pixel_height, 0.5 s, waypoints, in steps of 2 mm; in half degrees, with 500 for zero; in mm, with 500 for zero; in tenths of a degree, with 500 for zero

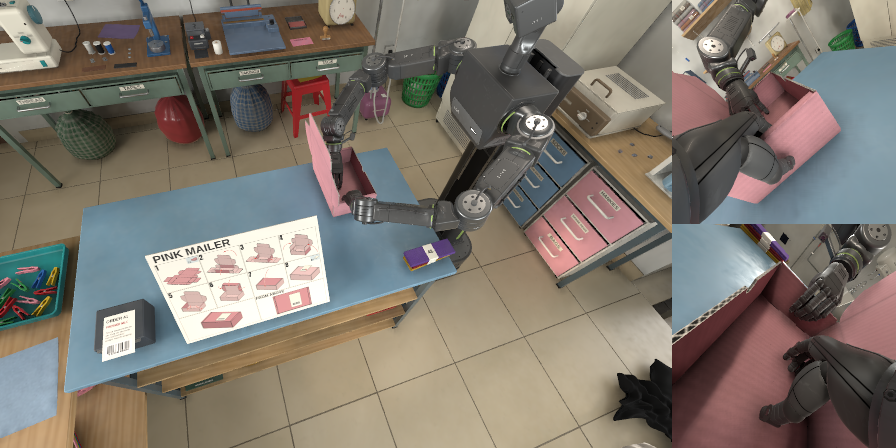R 54 943 811, -4 100 0, 16 0 -99, 63, tips 13 3 104, 18 85 104, 3 73 104, -11 72 102, -23 74 92. L 123 926 666, 1 99 15, 26 14 -96, 4, tips 14 -36 102, 18 -52 105, 3 -52 104, -10 -52 101, -23 -52 91. Base. Camera 1777, 5 84 54, 100 -6 0

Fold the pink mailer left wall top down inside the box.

R335180408502500499481t499503501i499483501m501497503r500500500l500500500 L353210416500500500496t500497500i500508498m500503500r499500500l500500500 B500500500
